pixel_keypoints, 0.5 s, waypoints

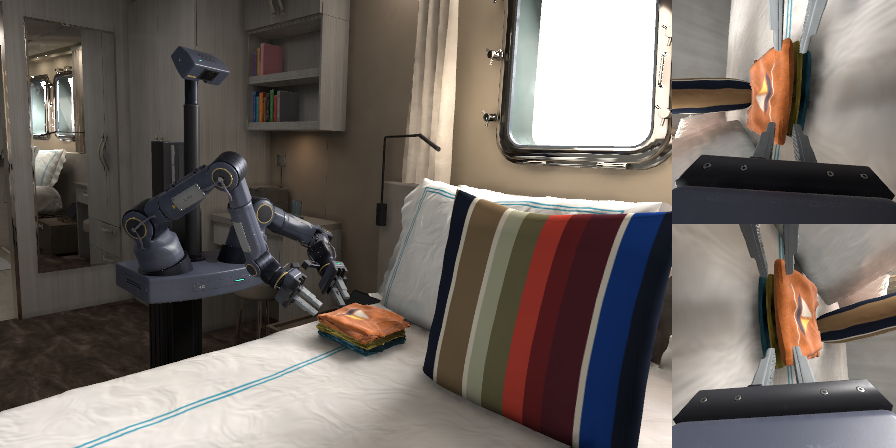R -62 250 1496, 78 58 -24, 42 -77 -49, 24. L 23 239 1587, 36 63 -69, -42 77 48, 24. Base. Camera 548, 3 -99 -15

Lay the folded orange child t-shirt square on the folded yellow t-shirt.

R445563484465620502481588476 L499547502502603517517577497 B500500500
